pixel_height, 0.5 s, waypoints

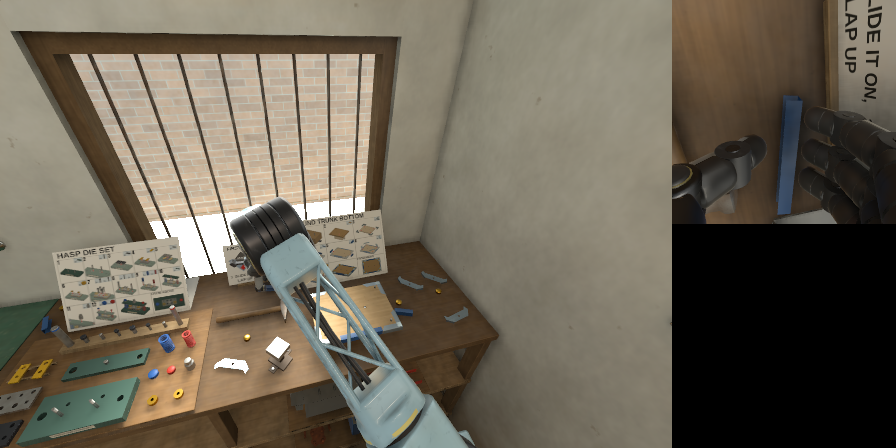R -305 809 775, 0 99 14, -9 -14 99, 29, tips 0 -27 176, 30 25 178, 0 26 178, -30 25 178. Base. Head -12 33. Camera 871, 0 55 83, 100 0 0

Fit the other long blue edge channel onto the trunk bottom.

R267285024501502500499t500500500i500500500m500499500r500500500 B500500500
